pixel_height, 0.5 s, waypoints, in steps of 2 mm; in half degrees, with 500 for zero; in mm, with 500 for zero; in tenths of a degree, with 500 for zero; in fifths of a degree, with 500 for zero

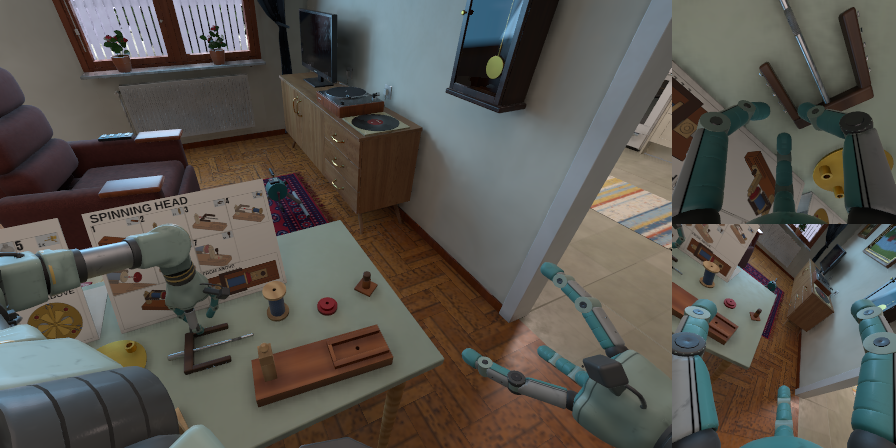R 242 353 243, -34 27 90, 91 -15 39, 142, tips 0 -82 147, 71 41 147, -71 41 147. L -327 643 470, 0 100 0, 33 0 -94, 35, tips 0 26 147, 22 -13 146, -22 -13 146. Base. Head 38 37. Camera 1450, 0 60 80, 100 0 0

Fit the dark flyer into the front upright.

R524329548500500500500 L199322399500500501501t500500500i500500500m500500500 B500500500
